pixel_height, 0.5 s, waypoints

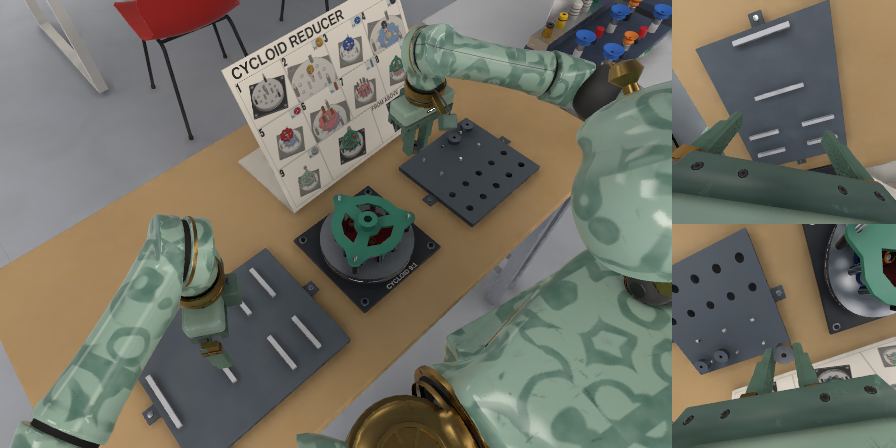R 141 657 623, 1 100 0, -83 1 -56, 26. L -182 638 255, -1 100 0, -20 -1 98, 110. Base. Camera 754, -2 83 56, 100 2 0

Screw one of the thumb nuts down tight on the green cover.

R370165113500402500494 L220321116 B500500500
